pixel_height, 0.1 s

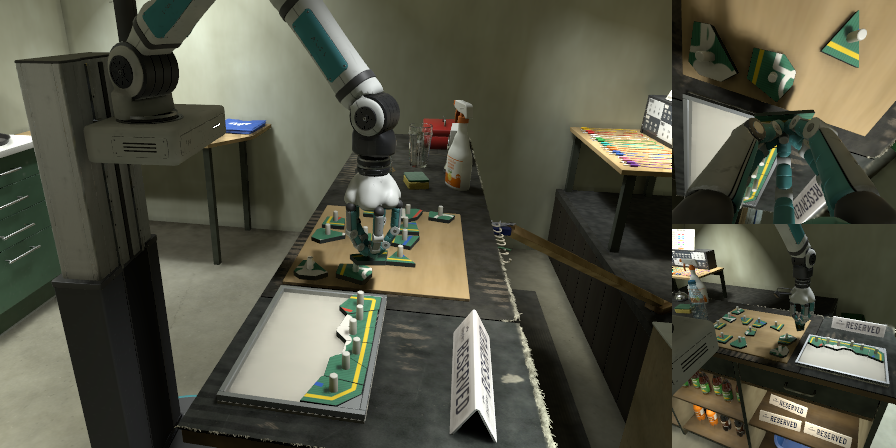R 69 407 882, 1 100 0, 72 0 -69, 7, tips 0 -11 147, 11 -4 147, 7 9 147, -7 9 147, -11 -4 147. Base. Camera 505, 0 38 93, 100 0 0

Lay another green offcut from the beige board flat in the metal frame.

R348254095499531501493t500510495i489503493m490488490r509488492l512504492 B500500500
